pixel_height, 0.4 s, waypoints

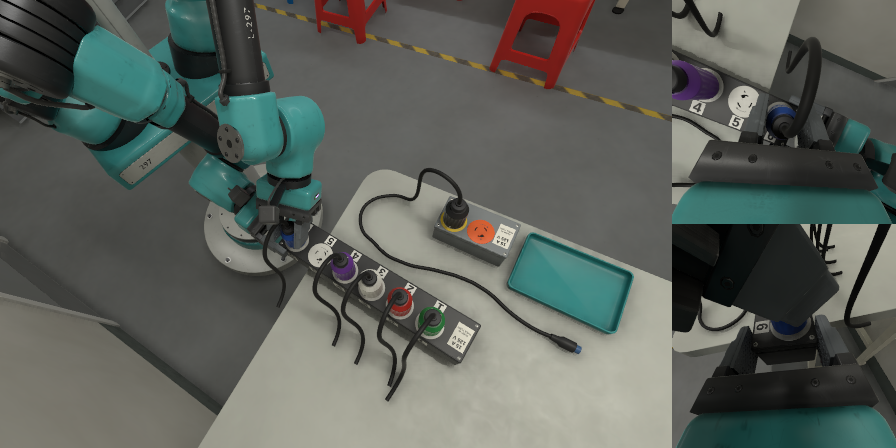R -176 625 276, 79 25 -56, -58 0 -82, 70. L -170 570 251, -20 81 -56, -94 0 33, 37. Camera 671, -14 90 42, 99 15 0

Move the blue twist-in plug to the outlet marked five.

R293233047500500500486 L287232108500493500490
